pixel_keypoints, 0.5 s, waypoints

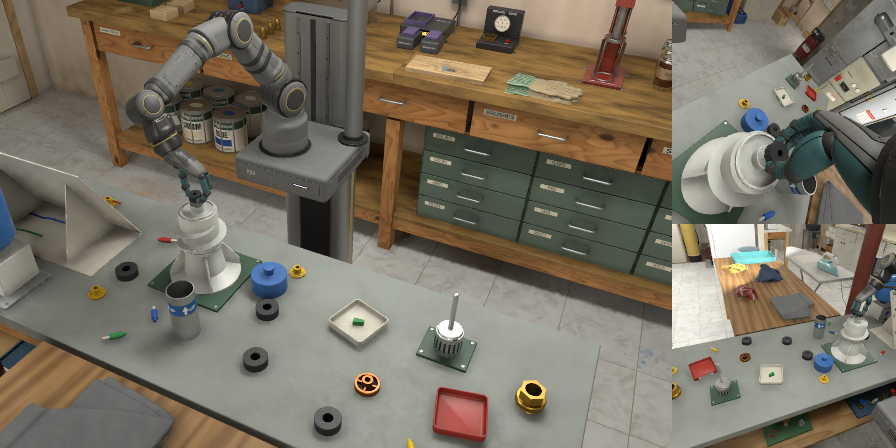R -315 -64 1384, -9 78 62, 89 35 -31, 21, tips 13 22 104, 20 56 105, 5 55 105. Base. Camera 1014, 2 -80 -60

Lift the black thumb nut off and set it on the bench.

R356382495355448494364453498t501521493i498491497m500492497
